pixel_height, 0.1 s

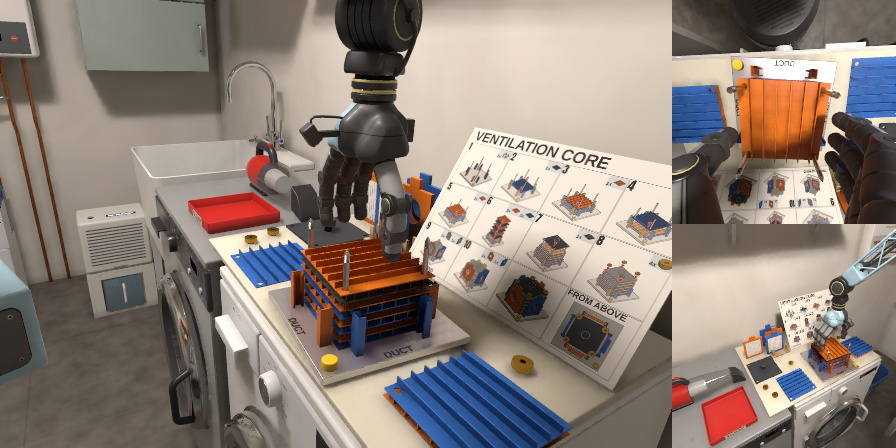R 50 231 600, 0 100 1, -41 -1 91, 122, tips 0 -74 176, 30 71 178, 0 71 179, -30 72 178. Base. Camera 402, 1 36 93, 100 -3 0

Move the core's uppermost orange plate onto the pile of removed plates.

R364239148500500500501t500500500i500500500m500500500r500500500 B500500500
